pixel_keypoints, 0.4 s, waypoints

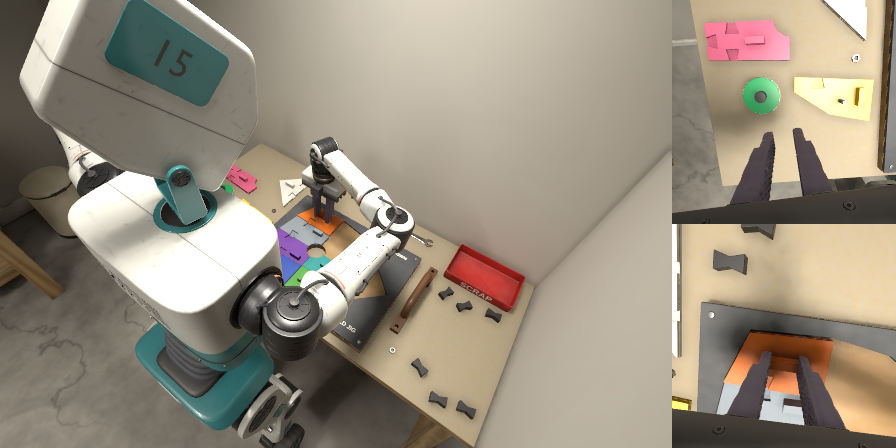R -42 -27 1115, -5 64 76, 81 47 -34, 33. L -375 -136 1065, -5 64 76, 85 42 -30, 24. Base. Camera 882, 5 -64 -76

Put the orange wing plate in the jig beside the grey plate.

R487449506484486500489491510 L368385500383436500372428500 B500500500
